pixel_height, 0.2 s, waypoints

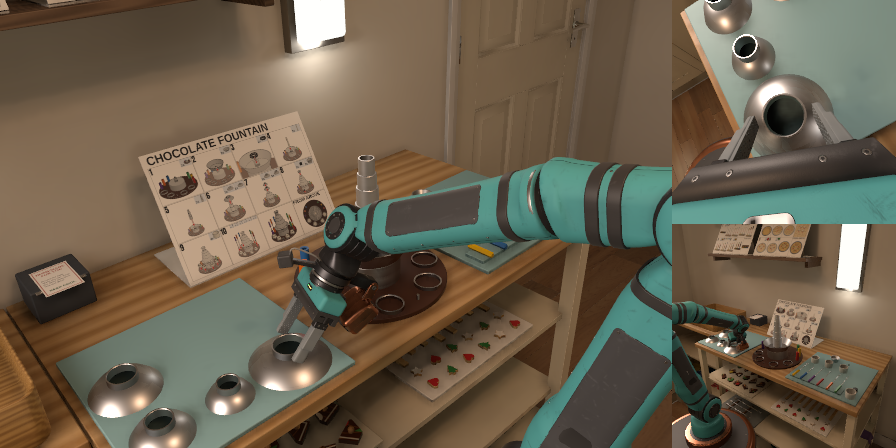R -114 677 841, -53 82 -22, -38 0 92, 75. Camera 729, -3 47 88, 100 5 0

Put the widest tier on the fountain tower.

R291340052500500500474
